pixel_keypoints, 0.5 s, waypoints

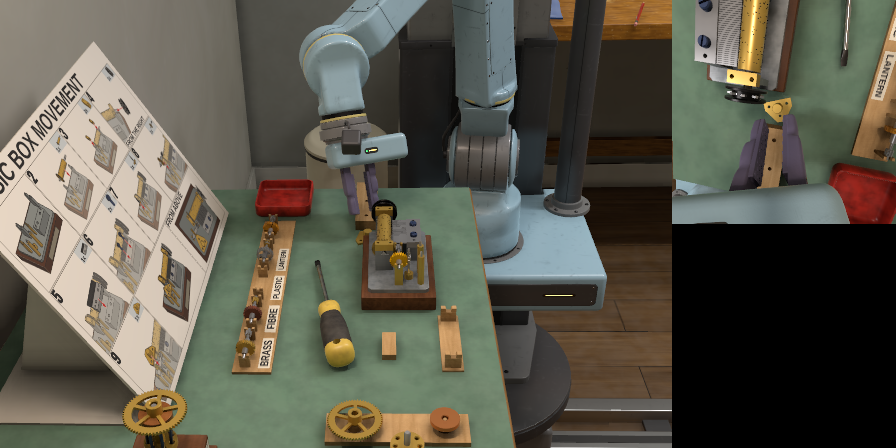R 29 -26 1173, 17 98 8, -95 18 -25, 17. Base. Camera 641, -4 -85 -52

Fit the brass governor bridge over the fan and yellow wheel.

R511369498538497498512504498 B500500500
